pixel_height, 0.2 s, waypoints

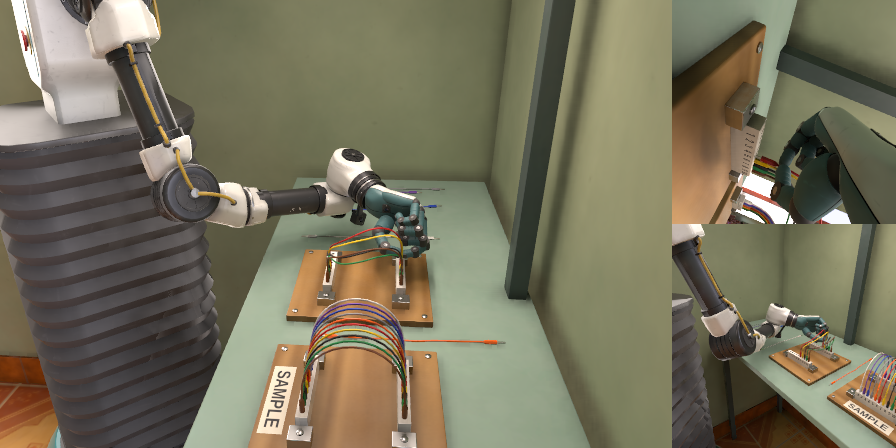R 106 455 810, -9 36 -93, 100 0 -10, 0, tips 18 38 107, 19 52 108, 6 44 74, -10 40 66, -21 39 60. Base. Camera 513, 0 44 90, 100 1 0

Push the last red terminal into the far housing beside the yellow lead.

R401258055t500502500i500498499m500500500r500500499l500499499 B501499500
